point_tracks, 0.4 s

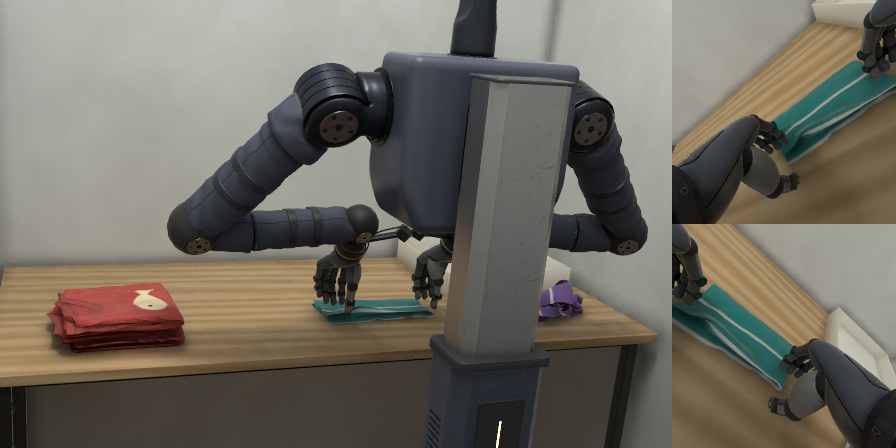R 196 158 1729, -9 97 22, -38 -24 89, 44, tips 15 17 125, 21 76 126, 4 77 125, -13 77 122, -28 79 109. L 16 163 1658, -5 97 24, 31 24 -92, 45, tips 15 -17 124, 21 -76 125, 4 -77 125, -13 -77 121, -28 -79 109. Base. Camera 610, 7 -97 -24
0: (432.5, 242.5, 1.702)
1: (433.4, 301.4, 1.700)
2: (419.1, 291.8, 1.758)
3: (0.015, 0.017, 0.125)
4: (0.021, 0.076, 0.126)
5: (0.004, 0.077, 0.125)
6: (-0.013, 0.077, 0.122)
7: (-0.028, 0.079, 0.109)
10: (345.8, 246.0, 1.629)
11: (347.7, 307.5, 1.628)
12: (337.6, 297.1, 1.688)
13: (0.015, -0.017, 0.124)
14: (0.021, -0.076, 0.125)
15: (0.004, -0.077, 0.125)
16: (-0.013, -0.077, 0.121)
17: (-0.028, -0.079, 0.109)
base: (0.000, 0.000, 0.000)

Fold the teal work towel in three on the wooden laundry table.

0: (432.1, 241.1, 1.704)
1: (433.0, 299.9, 1.702)
2: (418.8, 290.4, 1.759)
5: (0.004, 0.077, 0.126)
6: (-0.012, 0.076, 0.122)
10: (345.6, 244.0, 1.631)
11: (347.5, 305.5, 1.630)
12: (337.5, 295.1, 1.689)
